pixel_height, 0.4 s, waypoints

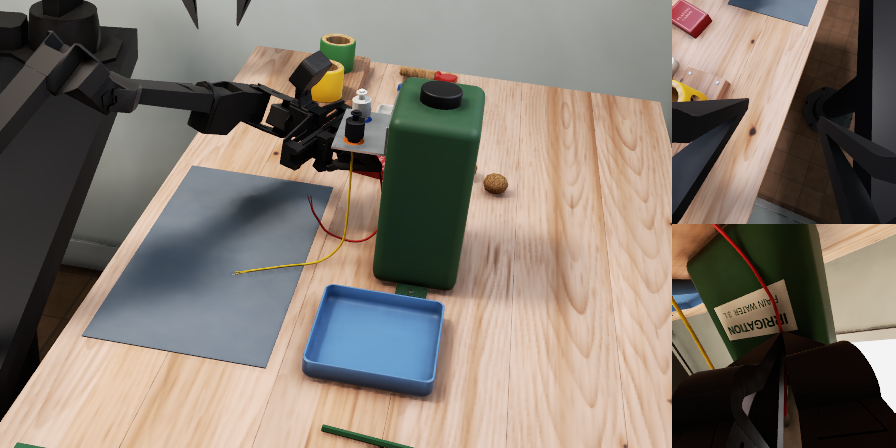R 101 631 1209, 84 13 -53, 53 -4 84, 1. L -151 602 1628, 12 80 -58, -98 17 3, 66. Camera 743, 4 52 86, 100 -8 0

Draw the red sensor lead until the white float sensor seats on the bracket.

R373162112500500500499 L216019141500500500500
